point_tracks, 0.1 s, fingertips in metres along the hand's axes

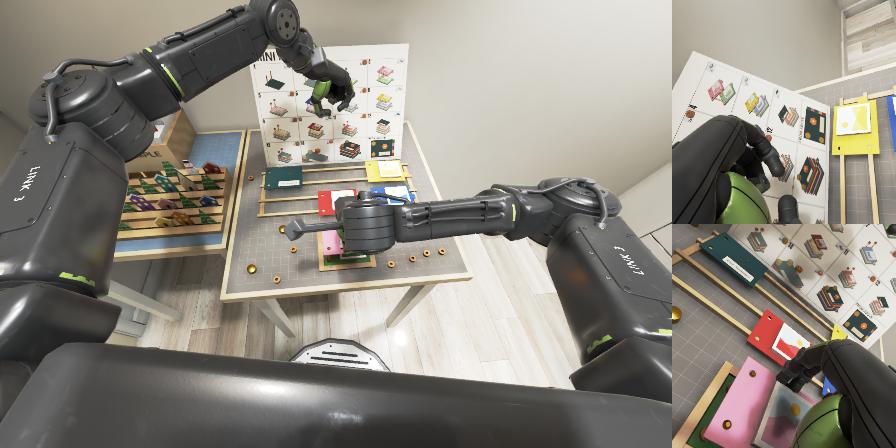R 20 21 547, 0 54 84, -9 -84 54, 62, tips 15 8 124, 23 85 126, 6 85 125, -10 43 56, -22 42 51. L -6 -262 588, 0 55 84, -81 49 -32, 8, tips 18 -30 106, 18 -64 107, 6 -43 74, -10 -40 66, -22 -39 59. Base. Head 5 57. Camera 547, 0 -55 -84
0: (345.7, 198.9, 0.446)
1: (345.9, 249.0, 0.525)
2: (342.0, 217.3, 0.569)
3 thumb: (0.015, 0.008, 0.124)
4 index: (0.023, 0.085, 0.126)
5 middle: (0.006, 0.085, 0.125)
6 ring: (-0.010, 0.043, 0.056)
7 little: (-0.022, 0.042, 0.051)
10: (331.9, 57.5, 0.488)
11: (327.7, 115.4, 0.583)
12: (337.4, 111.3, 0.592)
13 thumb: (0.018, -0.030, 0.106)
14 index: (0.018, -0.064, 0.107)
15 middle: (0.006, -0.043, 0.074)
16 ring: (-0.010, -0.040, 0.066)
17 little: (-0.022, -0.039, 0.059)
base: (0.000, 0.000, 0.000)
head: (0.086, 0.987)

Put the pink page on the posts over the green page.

0: (346.1, 202.8, 0.455)
1: (345.8, 248.4, 0.538)
2: (342.7, 222.6, 0.574)
3 thumb: (0.015, 0.021, 0.124)
4 index: (0.023, 0.080, 0.126)
5 middle: (0.006, 0.079, 0.124)
6 ring: (-0.010, 0.044, 0.056)
7 little: (-0.021, 0.041, 0.052)
10: (328.5, 63.1, 0.490)
11: (324.8, 119.9, 0.586)
12: (334.6, 115.7, 0.595)
14 index: (0.018, -0.063, 0.107)
17 little: (-0.022, -0.040, 0.059)
